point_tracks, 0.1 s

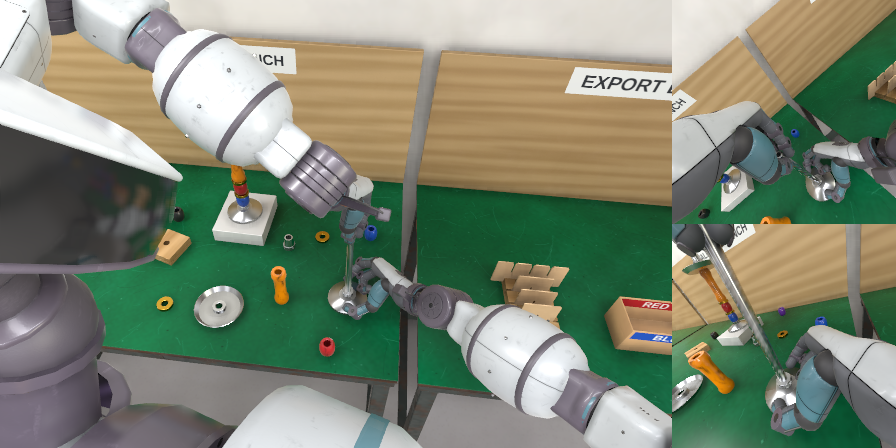R 26 157 1014, -78 42 47, 3 -72 69, 38, tips 22 18 142, 22 98 144, 9 54 93. L 29 15 855, -2 68 73, -33 69 -65, 1, tips 22 -47 152, 34 -67 154, 8 -70 154. Base. Camera 865, 1 -69 -73
0: (390.1, 272.6, 0.957)
1: (346.0, 302.6, 0.994)
2: (346.3, 281.5, 1.034)
3: (0.022, 0.018, 0.142)
4: (0.022, 0.098, 0.144)
5: (0.009, 0.054, 0.093)
10: (353.1, 184.1, 0.767)
11: (348.6, 234.5, 0.848)
12: (351.8, 227.0, 0.862)
13: (0.022, -0.047, 0.152)
14: (0.034, -0.067, 0.154)
15: (0.008, -0.070, 0.154)
base: (0.000, 0.000, 0.000)

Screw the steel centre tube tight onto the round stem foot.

0: (389.3, 275.2, 0.963)
1: (345.7, 302.5, 1.004)
2: (345.9, 286.9, 1.034)
3: (0.017, 0.021, 0.141)
4: (0.021, 0.092, 0.143)
5: (0.009, 0.054, 0.094)
10: (352.8, 183.7, 0.768)
11: (347.1, 233.3, 0.850)
12: (353.9, 227.6, 0.861)
13: (0.022, -0.055, 0.150)
14: (0.033, -0.063, 0.153)
15: (0.008, -0.066, 0.152)
